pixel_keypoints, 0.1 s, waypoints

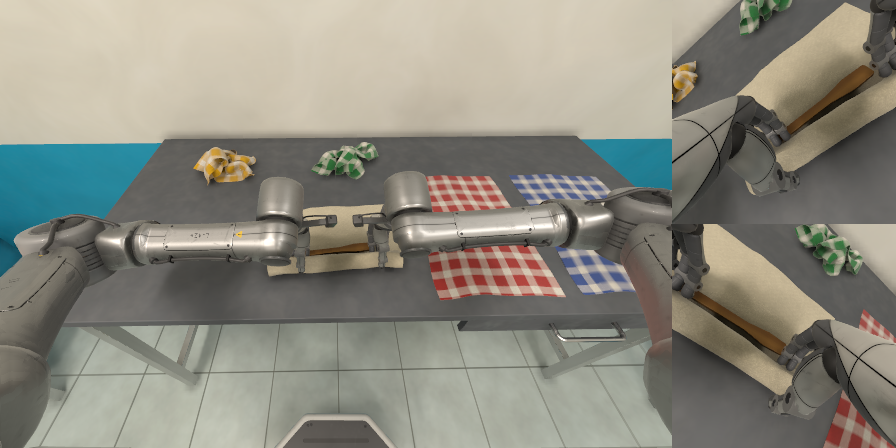R 104 77 666, 3 86 50, -9 -50 86, 46, tips 14 20 134, 25 82 136, 7 82 135, -11 82 131. L -81 87 658, 3 86 50, 8 50 -86, 47, tips 13 -19 134, 25 -82 135, 6 -83 135, -11 -83 131. Base. Head 0 48. Camera 1386, 0 -67 -75

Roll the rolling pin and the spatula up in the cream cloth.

R544486491544562498538533504t500498500i500502500m500502500r500502500 L461492493466569500466539506t500502500i500500500m500500500r500500500 B499500500 E499500
